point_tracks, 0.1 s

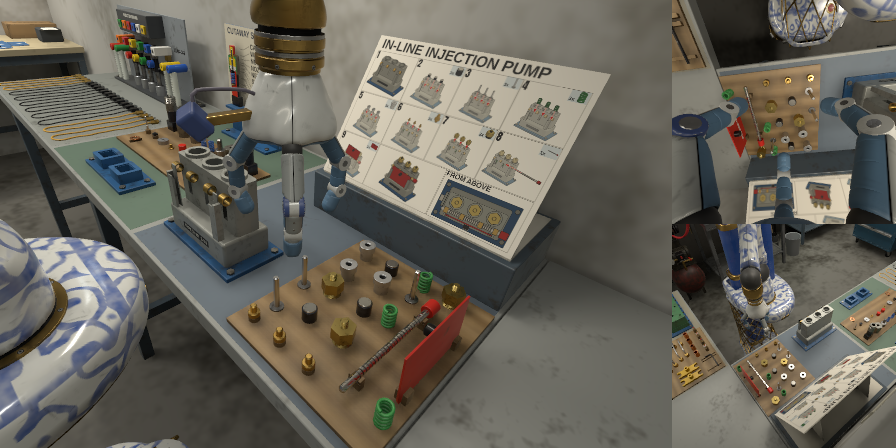R -50 -11 405, -7 84 54, -15 -55 82, 92, tips 0 -54 147, 46 27 146, -47 27 146. Base. Camera 1237, 7 -84 -54
0: (289.0, 101.1, 0.340)
1: (291.7, 243.1, 0.360)
2: (286.5, 188.8, 0.451)
3: (0.000, -0.054, 0.147)
4: (0.046, 0.027, 0.146)
5: (-0.047, 0.027, 0.146)
base: (0.000, 0.000, 0.000)

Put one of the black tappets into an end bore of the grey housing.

0: (292.8, 120.6, 0.358)
1: (291.0, 252.7, 0.380)
2: (292.9, 202.2, 0.466)
3: (0.000, -0.051, 0.147)
4: (0.042, 0.024, 0.146)
5: (-0.042, 0.025, 0.146)
